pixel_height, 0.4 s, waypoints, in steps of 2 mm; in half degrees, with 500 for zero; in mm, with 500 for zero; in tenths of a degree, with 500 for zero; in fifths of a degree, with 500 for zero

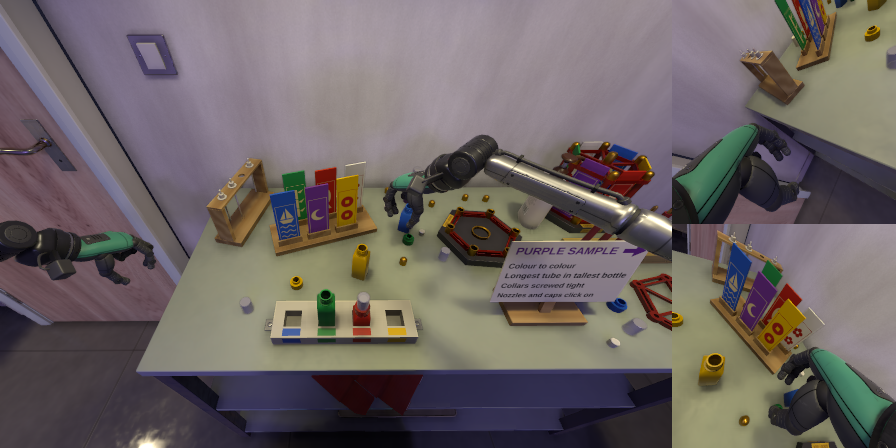R 151 424 458, 1 100 -3, -56 3 83, 39, tips 15 20 124, 24 73 125, 6 74 125, -10 41 66, -22 39 59. L -459 513 370, 0 100 1, -50 0 -86, 39, tips 15 -20 124, 24 -74 126, 6 -73 125, -10 -40 66, -21 -39 60. Base. Head 0 40. Camera 1361, 0 70 72, 100 0 0

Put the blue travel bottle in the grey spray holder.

R412196466503525500499t500500500i500500500m499500500r500500499l500500500 L136270424500500500499t500500500i500500500m500500500r500500499l500500500
